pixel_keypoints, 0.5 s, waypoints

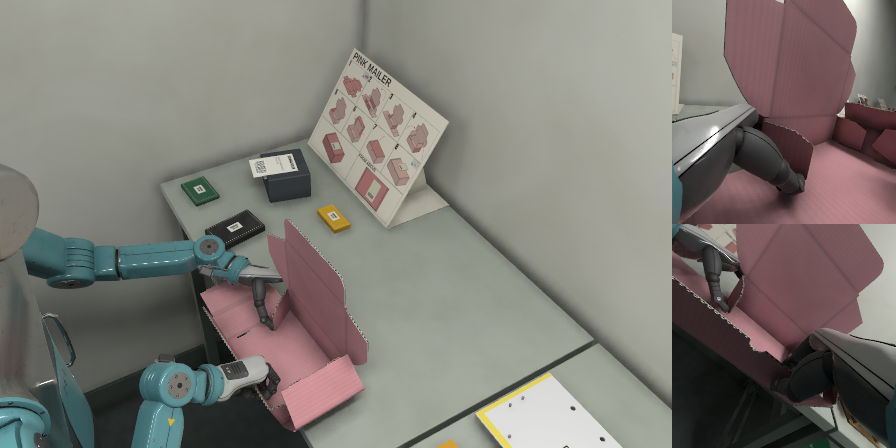R -134 309 1156, 25 62 74, 84 -52 16, 0, tips 15 36 124, 21 47 125, 7 49 125. L -99 191 1303, 41 88 -22, -90 43 2, 59, tips 13 -10 123, 21 -84 125, 4 -84 125. Base. Camera 1037, 0 -75 -66

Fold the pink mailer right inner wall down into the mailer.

R403704501422753501431744501t506530485i498483491m498488493 L429563502432654506470628504t490510496i501501499m500500500 B500500500
